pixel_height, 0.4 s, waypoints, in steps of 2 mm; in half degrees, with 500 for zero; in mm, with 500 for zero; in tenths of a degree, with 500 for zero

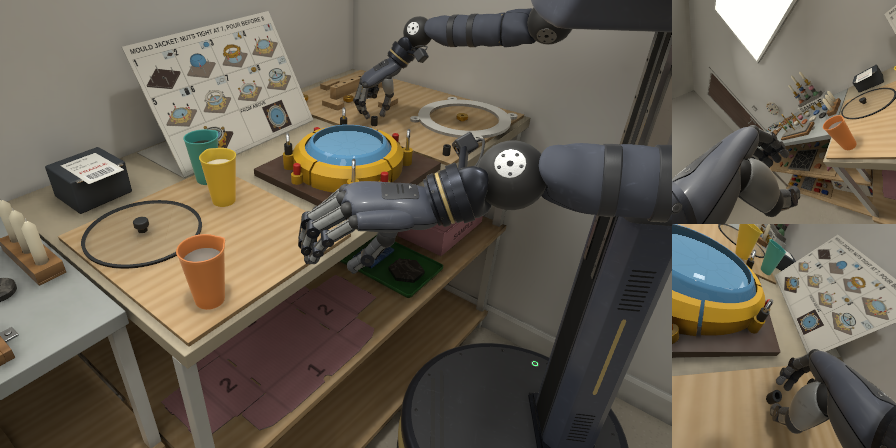R 98 551 1327, 0 100 -1, -99 0 -15, 26, tips 15 27 125, 24 68 125, 6 68 125, -10 40 66, -21 39 59. L -4 396 519, -50 87 1, 87 50 -2, 44, tips 15 -18 124, 21 -76 125, 4 -77 125, -12 -77 121, -27 -78 109. Base. Camera 1396, 0 56 83, 100 1 0

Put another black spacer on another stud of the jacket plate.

R374115417500500500485t500508500i500493500m500492500r500500500l500500499 L334252500500500500501t500500500i500500500m500500500r500500500l500500500 B500500500
